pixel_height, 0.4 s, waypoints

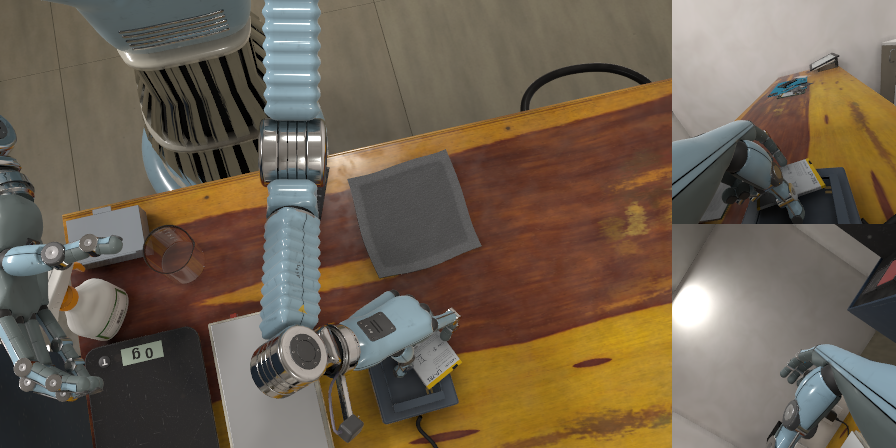R -233 615 75, 98 -12 -13, -12 4 -99, 108, tips 16 23 126, 25 155 127, 7 155 127, -11 156 122, -28 156 103. L 118 917 59, 19 93 -32, -81 -4 -59, 35, tips 17 -48 128, 16 -130 127, 7 -69 81, -9 -63 71, -21 -60 63. Camera 979, 0 97 26, 100 0 0

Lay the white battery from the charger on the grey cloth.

R092312363 L422350061500500500496t499495500i500505500m501501500r500500500l500500499
